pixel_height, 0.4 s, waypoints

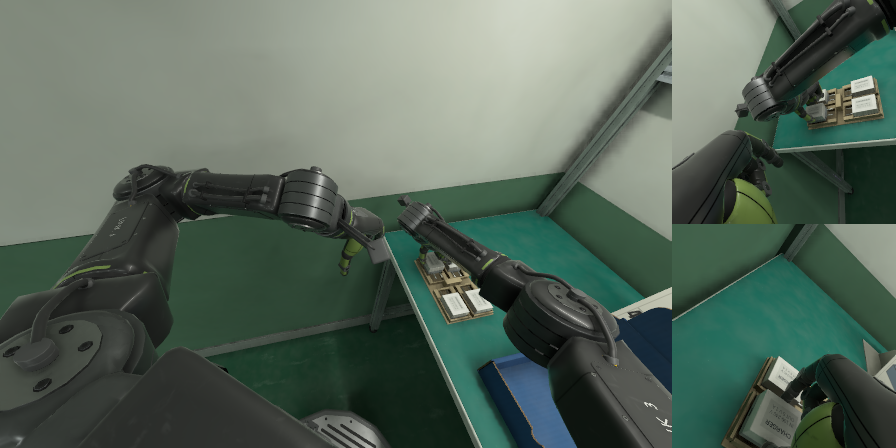R 285 578 427, 2 100 -2, 98 -2 20, 27, tips 15 18 124, 15 74 125, 6 46 63, -11 43 56, -22 42 51. L 51 392 297, 0 100 0, -72 0 -70, 54, tips 15 0 124, 15 -94 125, 6 -43 74, -10 -40 66, -22 -39 59. Base. Camera 626, 0 71 70, 100 0 0

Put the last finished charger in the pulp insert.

R431262031500500500485t501511498i501489498m500500500r500500500l500500500 L361255233500500500499t500501500i500500500m500500499r500499499l500499500 B500500500
